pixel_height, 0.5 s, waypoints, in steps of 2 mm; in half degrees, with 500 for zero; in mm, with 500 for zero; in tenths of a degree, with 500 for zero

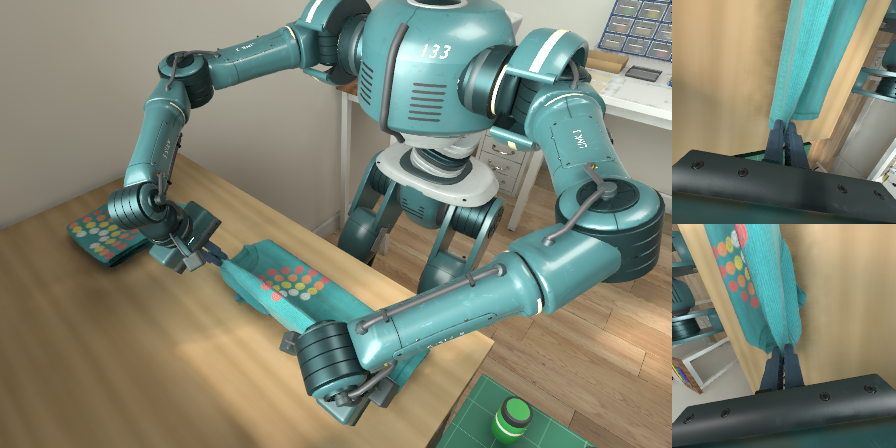R -221 543 547, 31 87 38, -57 49 -66, 4. L 62 543 298, 32 87 37, 57 -49 66, 5. Base. Camera 1390, 0 64 77, 100 0 0

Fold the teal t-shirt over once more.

R207276409501500500497 L364406408501500499497
